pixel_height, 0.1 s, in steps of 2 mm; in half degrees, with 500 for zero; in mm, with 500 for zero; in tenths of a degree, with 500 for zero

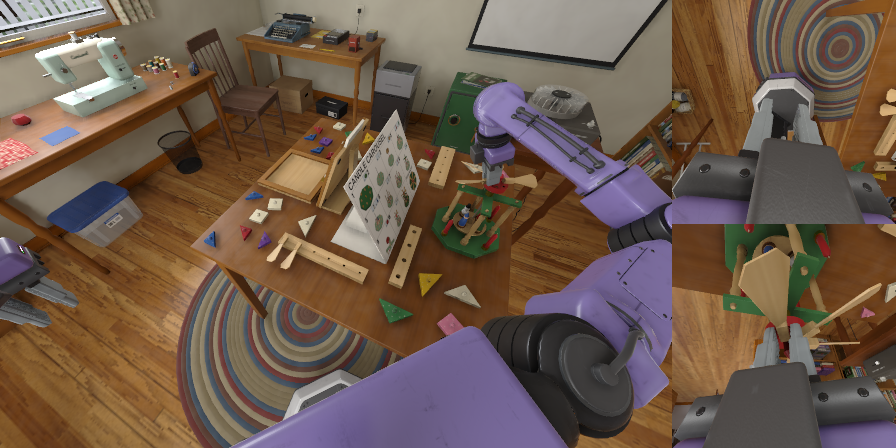R 408 426 493, 40 92 1, -3 0 100, 16. L -444 376 131, 0 100 0, 61 0 80, 27. Base. Camera 1428, 0 79 62, 100 0 0

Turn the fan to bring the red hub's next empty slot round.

R490176501500500500510 L052307526 B500500500
